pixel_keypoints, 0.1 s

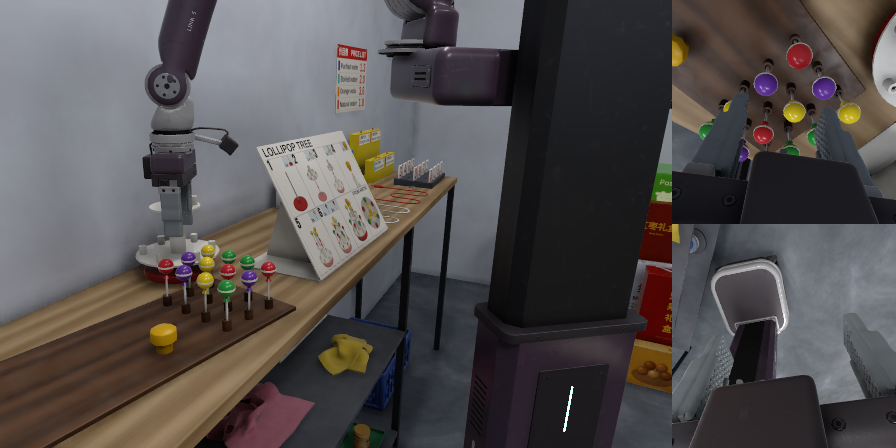R 499 -260 1213, -3 96 28, 98 -4 22, 94. L -263 -1 832, -2 96 29, -5 -29 96, 58. Base. Camera 401, 3 -96 -28

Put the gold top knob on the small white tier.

R708264500 L331417452341516455332540451 B500500500
